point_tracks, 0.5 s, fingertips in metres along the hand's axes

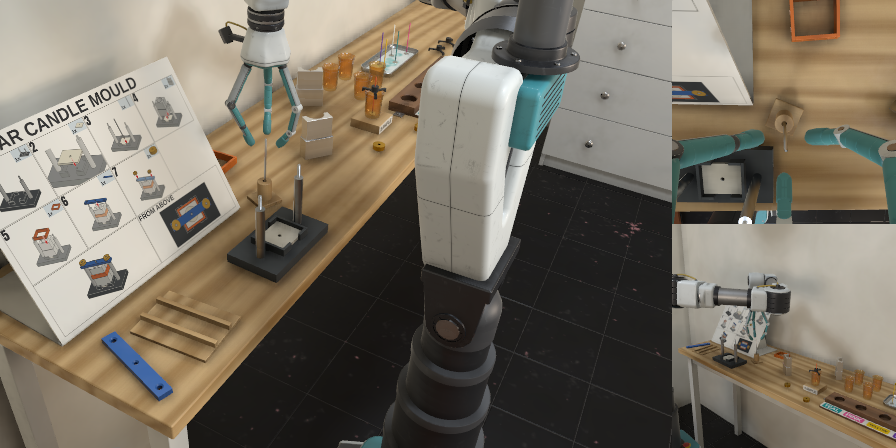R -127 -159 1180, -6 81 59, 86 -26 45, 45, tips 0 -28 199, 25 15 200, -25 15 200. Base. Camera 718, 6 -81 -59
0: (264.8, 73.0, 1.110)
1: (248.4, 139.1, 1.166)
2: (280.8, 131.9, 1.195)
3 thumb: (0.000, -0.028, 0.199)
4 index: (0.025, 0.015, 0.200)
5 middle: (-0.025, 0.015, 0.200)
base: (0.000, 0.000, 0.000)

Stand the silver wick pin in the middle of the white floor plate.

0: (265.2, 82.9, 1.121)
1: (258.7, 145.5, 1.186)
2: (271.2, 142.7, 1.197)
3 thumb: (0.000, -0.008, 0.195)
4 index: (0.001, 0.001, 0.193)
5 middle: (-0.002, 0.001, 0.193)
